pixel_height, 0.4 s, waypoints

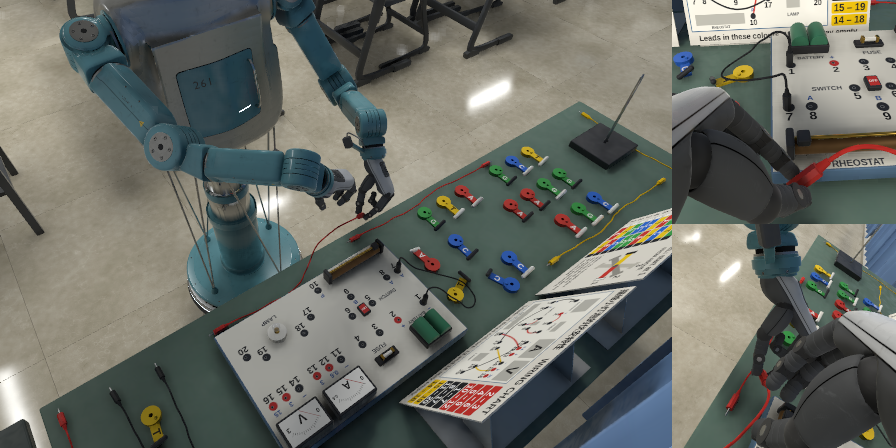R -3 804 737, -13 98 15, 84 3 54, 25, tips 15 26 124, 23 66 126, 6 67 125. L 80 913 801, -46 81 -37, -79 -18 59, 1, tips 15 -35 125, 16 -58 126, 7 -44 67. Base. Camera 1026, 1 77 64, 100 -1 0

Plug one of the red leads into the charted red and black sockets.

R330201222500500500501t500500500i500500500m500500500 L344215121476474543499t500493499i501507498m500500500 B500500500
